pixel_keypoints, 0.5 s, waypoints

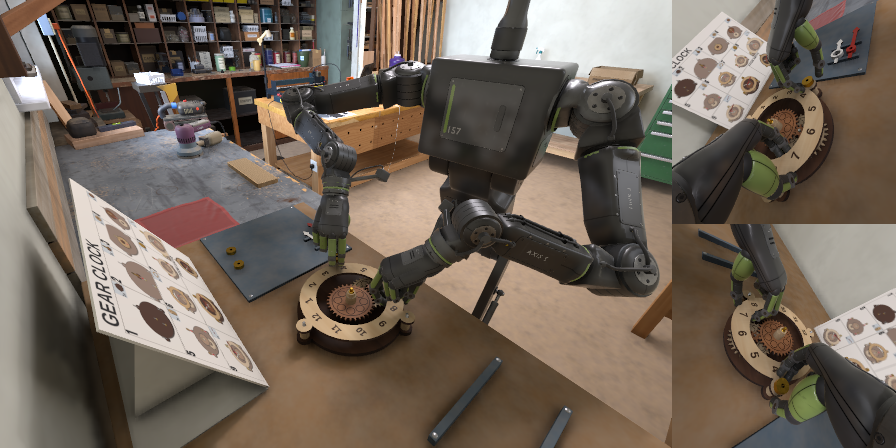R 5 72 726, -2 83 55, -12 55 -83, 31, tips 15 24 125, 24 70 125, 6 70 126, -10 40 65, -21 39 59. L 119 149 632, -4 84 54, 100 6 -2, 26, tips 15 -27 124, 23 -67 125, 6 -68 125, -10 -43 56, -22 -42 51. Base. Camera 1362, 2 -84 -54

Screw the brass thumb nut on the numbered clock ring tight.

R501479499496537489505551510t500507499i499494499m500495499r500500502l500501501 L566538501565608501550607500t502484496i499508498m500508498r500500500l500500500 B500500500
